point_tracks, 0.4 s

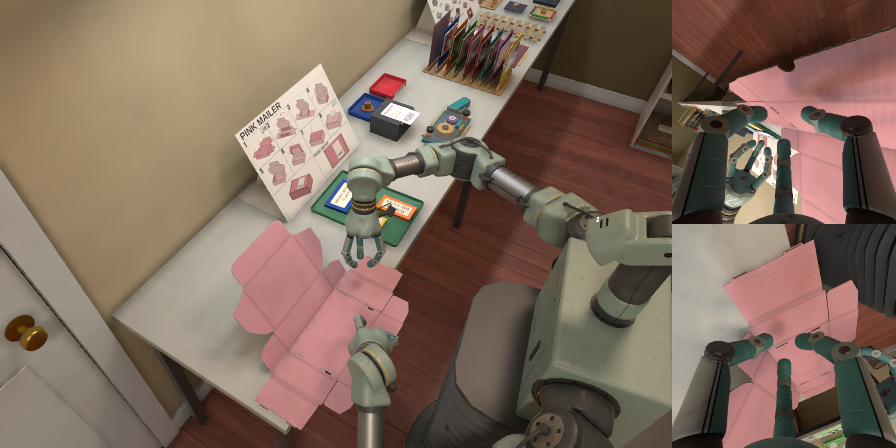R 66 92 1279, 0 86 52, 10 51 -85, 30, tips 0 -23 147, 20 12 146, -19 12 146. L 79 261 1173, 5 -6 100, -50 86 8, 45, tips 0 31 147, 26 -15 147, -26 -15 147. Base. Camera 1105, 0 -66 -75
0: (362.2, 218.6, 1.217)
1: (359.4, 253.4, 1.300)
2: (362.2, 264.5, 1.258)
3: (0.000, -0.023, 0.147)
4: (0.020, 0.012, 0.146)
5: (-0.019, 0.012, 0.146)
10: (369.3, 349.7, 1.053)
11: (361.5, 345.4, 1.175)
12: (375.4, 322.2, 1.170)
13: (0.000, 0.031, 0.147)
14: (0.026, -0.015, 0.147)
15: (-0.026, -0.015, 0.147)
base: (0.000, 0.000, 0.000)

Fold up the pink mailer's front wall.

0: (355.9, 239.1, 1.178)
1: (352.4, 267.5, 1.274)
2: (360.3, 280.7, 1.239)
4: (0.019, 0.012, 0.146)
5: (-0.019, 0.011, 0.146)
10: (383.0, 363.9, 1.035)
11: (375.6, 359.2, 1.157)
12: (381.4, 332.3, 1.153)
14: (0.027, -0.015, 0.146)
15: (-0.027, -0.016, 0.147)
